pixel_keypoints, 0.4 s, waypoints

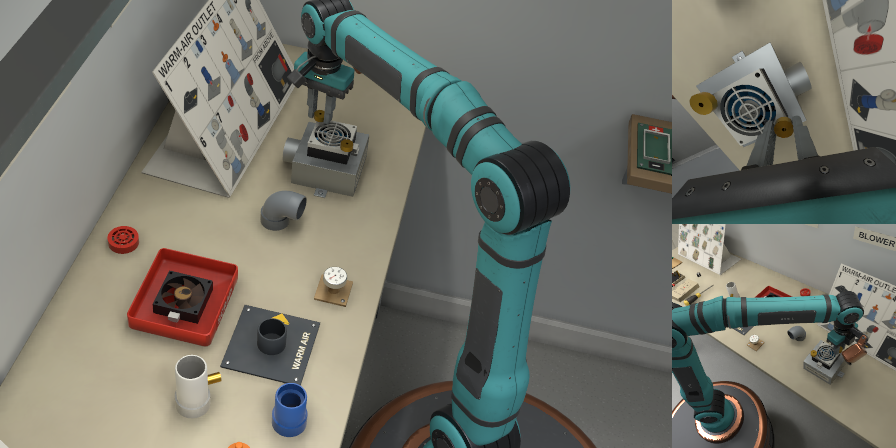R -31 -223 1920, -8 70 71, -89 -37 26, 25. Camera 1326, 8 -70 -71

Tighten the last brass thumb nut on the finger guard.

R488262500484339500483330501
